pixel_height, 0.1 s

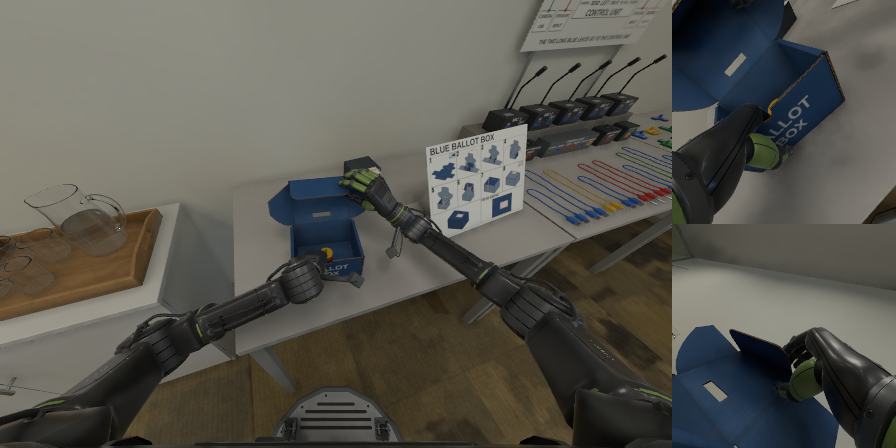R 27 375 494, -82 12 56, -23 -96 -13, 33, tips 11 23 124, 21 71 125, 3 71 125, -12 71 122, -28 72 109. L -44 555 326, 0 100 7, -3 7 -100, 0, tips 16 -40 124, 21 -53 125, 4 -50 124, -12 -48 121, -27 -49 108. Base. Head 0 46. Camera 571, 0 72 69, 100 0 0

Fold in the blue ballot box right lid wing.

R345189194499500500496t504501500i499494499m500500500r500500500l500499500 L319281004498500502500t506461477i499520490m500510495r500503499l500500500 B500500500 E499500
